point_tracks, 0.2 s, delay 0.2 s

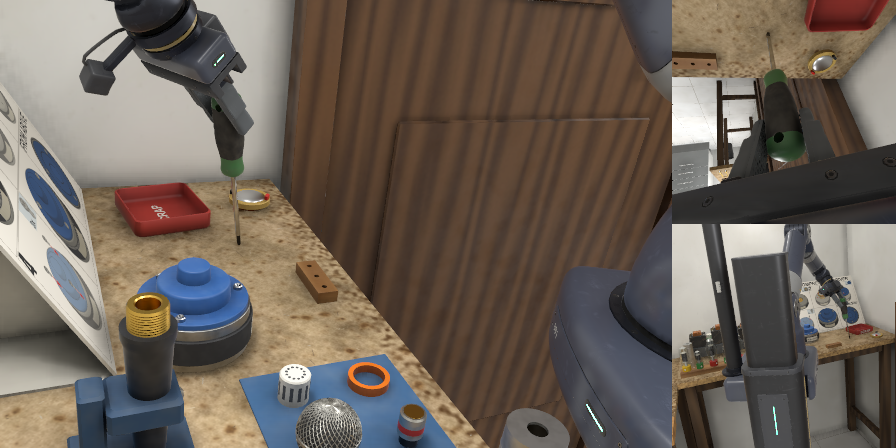R -121 -121 742, 31 52 80, -77 -36 53, 34. Camera 392, 11 -90 -42
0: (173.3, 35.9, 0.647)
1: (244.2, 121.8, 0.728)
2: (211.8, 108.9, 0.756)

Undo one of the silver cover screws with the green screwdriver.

0: (191.3, 29.7, 0.662)
1: (239.9, 132.2, 0.731)
2: (211.1, 120.7, 0.758)
